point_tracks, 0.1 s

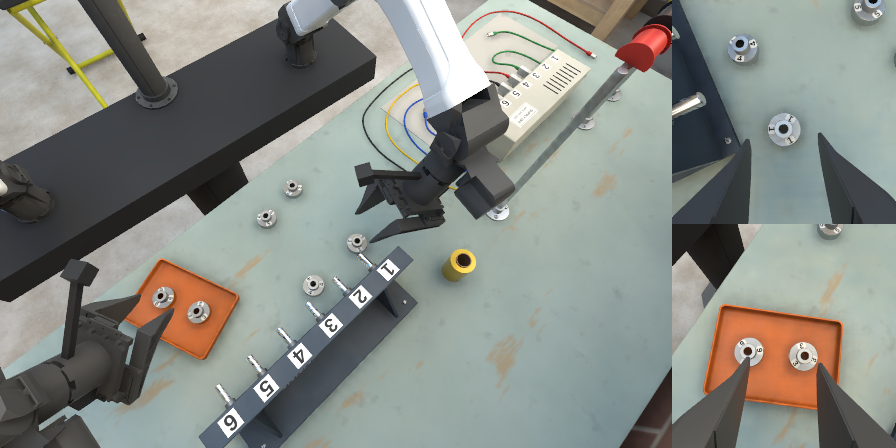R -273 123 528, 21 -11 97, 93 33 -16, 56. L 54 1 613, -45 54 71, -39 -83 39, 56. Camera 638, -2 -40 -92
0: (76.0, 341.5, 0.411)
1: (128.4, 296.8, 0.534)
2: (172.0, 315.7, 0.522)
10: (408.3, 179.4, 0.527)
11: (357.6, 205.3, 0.628)
12: (376.4, 242.4, 0.598)

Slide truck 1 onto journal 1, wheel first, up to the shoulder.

0: (76.1, 341.4, 0.411)
1: (128.5, 296.8, 0.534)
2: (172.0, 315.6, 0.522)
10: (408.0, 180.3, 0.528)
11: (357.5, 206.0, 0.629)
12: (376.2, 243.0, 0.599)
